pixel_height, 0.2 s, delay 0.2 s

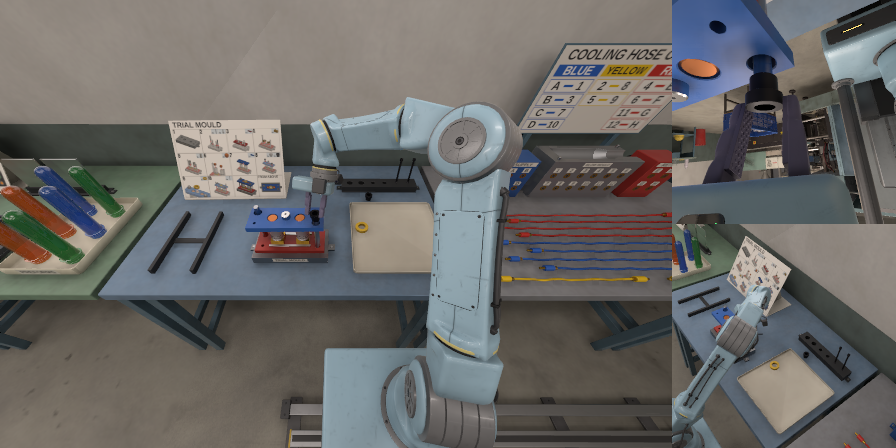R -44 422 435, -14 87 -47, 97 1 -26, 28. Base. Head 0 47. Camera 617, 0 73 68, 100 0 0

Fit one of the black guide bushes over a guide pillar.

R319214185500500500472 B500500500 E499500
